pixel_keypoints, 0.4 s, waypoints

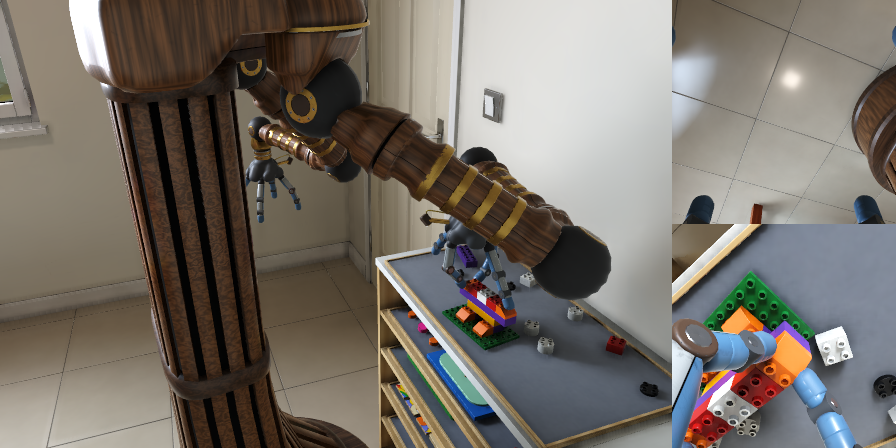R 316 132 1289, 4 91 41, 91 -21 37, 25, tips 0 -22 177, 140 0 161, 0 23 177, -135 -1 167. L -245 -66 1961, 4 91 41, 99 1 -11, 195, tips 0 110 179, 110 0 179, 0 -110 179, -110 0 179. Base. Camera 767, -4 -91 -42

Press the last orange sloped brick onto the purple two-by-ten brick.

R635513500623585499640577501t500497500i500500500m500503500r500500501 L428424500461471500402471500 B500500500
